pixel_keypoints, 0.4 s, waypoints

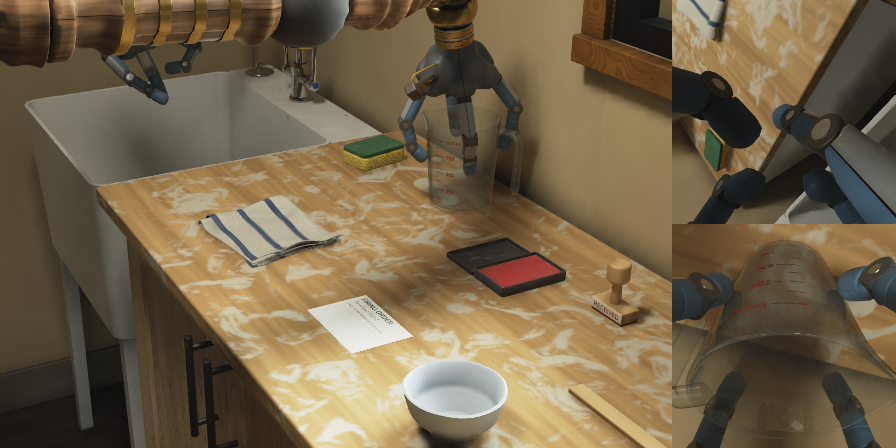R 203 -126 1796, 13 84 53, -7 -52 85, 110, tips 0 -64 179, 67 -1 179, 0 65 179, -64 0 179. L -305 -226 1963, 43 87 -22, -90 43 -8, 15, tips 0 0 178, 34 0 132, 0 -34 132, -34 0 132. Camera 1635, -1 -91 -42

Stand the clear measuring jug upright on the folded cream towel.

R619280500631406504619357496t500507498i478501496m500480496r521500496 L300221500316314500336299500i500500500m500500500r501500501
